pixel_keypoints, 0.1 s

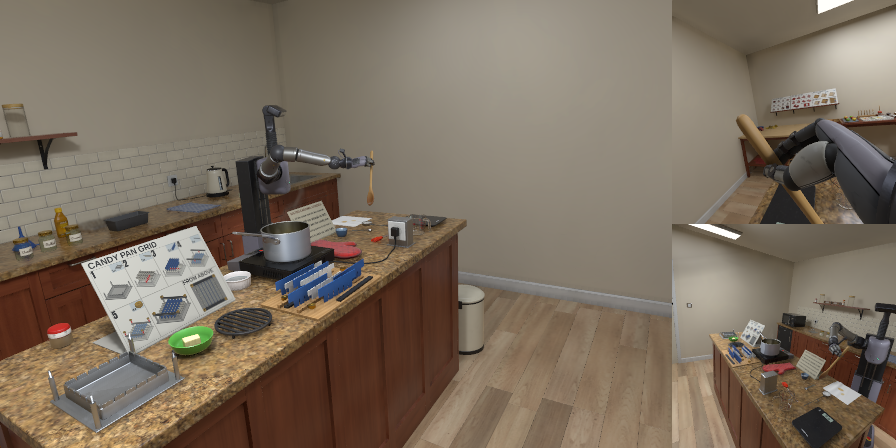R 188 -322 2443, 75 16 64, 66 -21 -72, 10, tips 13 24 105, 17 47 105, 4 45 105, -9 37 46. Base. Camera 657, -8 -96 -26

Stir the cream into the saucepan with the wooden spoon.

R519405512531419512533417518t500528489i500483492m500489494r500500500 B500500500
